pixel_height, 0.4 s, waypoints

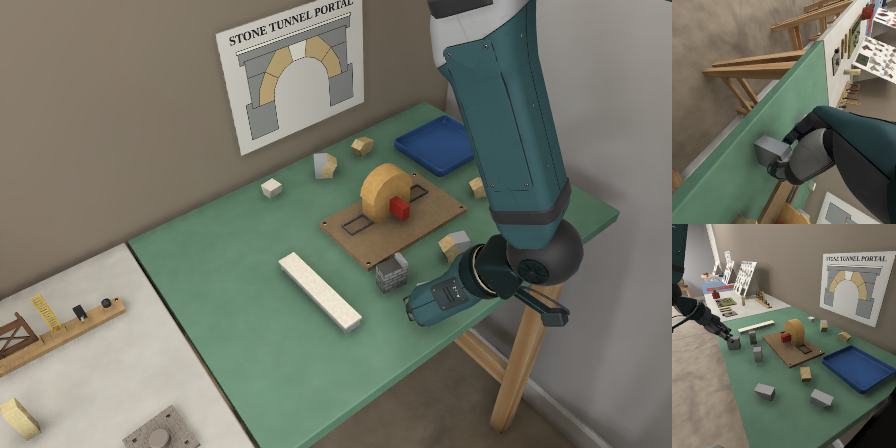R 105 612 484, 1 73 68, -90 31 -32, 11, tips 15 29 124, 15 66 125, 6 44 71. Base. Camera 655, -4 69 73, 100 5 0

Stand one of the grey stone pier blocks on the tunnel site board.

R428295044462547493489t500505499i501496499m500500499 B500500500
